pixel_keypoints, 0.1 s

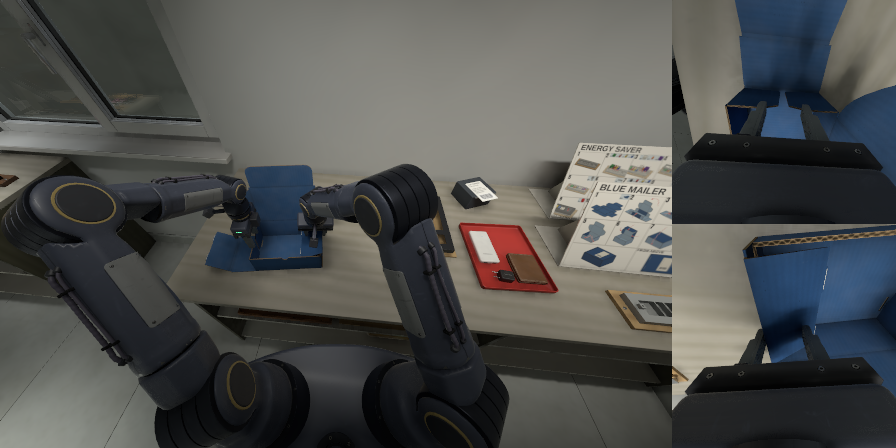R -74 30 799, -9 39 92, -99 2 -11, 51. L -286 47 771, 0 62 78, -5 -78 62, 49. Base. Head 0 50. Camera 1514, 0 -64 -77

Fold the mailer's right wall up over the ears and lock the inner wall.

R476493519486513514470514520 L407490516420510517416537508 E500500
